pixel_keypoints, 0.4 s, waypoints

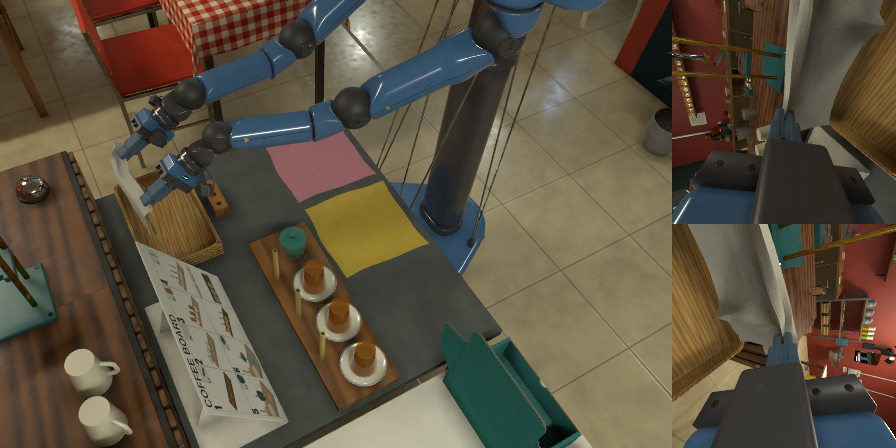R -524 -175 1482, -76 63 13, -41 -32 -86, 2. L -439 -56 1397, -76 63 13, 41 32 85, 2. Base. Camera 2130, 3 -59 -81

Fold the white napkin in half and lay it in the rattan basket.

R324347499293397501285390497 L350413500315463497310460501 B500500500
